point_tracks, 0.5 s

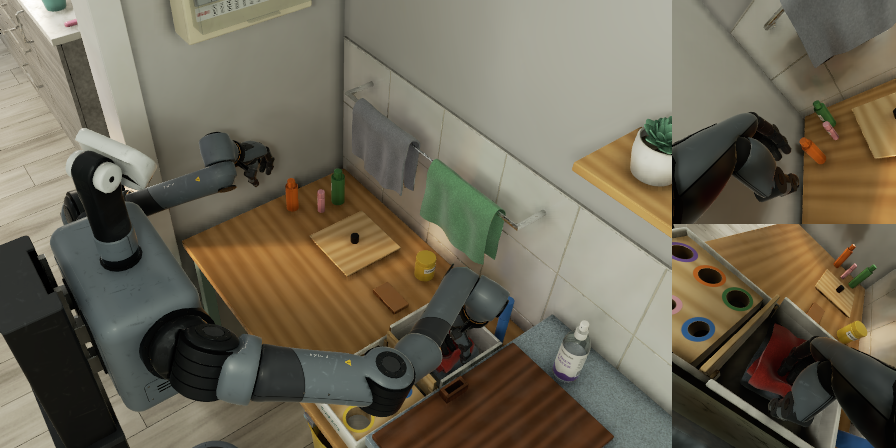R 271 291 1550, 18 86 48, -54 -31 78, 34, tips 17 23 124, 26 73 124, 6 73 124, -15 73 120. L -197 -126 1785, 7 59 80, -49 72 -49, 30, tips 17 -24 124, 26 -70 125, 6 -71 125, -15 -70 121. Base. Camera 1354, 0 -72 -70
0: (449.5, 309.5, 1.493)
1: (463.4, 357.7, 1.529)
2: (447.2, 346.7, 1.571)
3: (0.017, 0.023, 0.124)
4: (0.026, 0.073, 0.124)
5: (0.006, 0.073, 0.124)
6: (-0.015, 0.073, 0.120)
10: (251.7, 142.8, 1.688)
11: (254.2, 181.1, 1.772)
12: (264.6, 167.8, 1.797)
13: (0.017, -0.024, 0.124)
14: (0.026, -0.070, 0.125)
15: (0.006, -0.071, 0.125)
16: (-0.015, -0.070, 0.121)
base: (0.000, 0.000, 0.000)

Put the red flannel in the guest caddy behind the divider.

0: (449.2, 294.3, 1.468)
1: (462.8, 343.4, 1.505)
2: (446.8, 333.0, 1.546)
4: (0.026, 0.071, 0.125)
5: (0.006, 0.072, 0.125)
6: (-0.015, 0.073, 0.121)
10: (251.9, 142.8, 1.689)
11: (254.3, 181.1, 1.773)
12: (264.7, 167.8, 1.797)
13: (0.017, -0.023, 0.124)
15: (0.006, -0.070, 0.125)
base: (0.000, 0.000, 0.001)
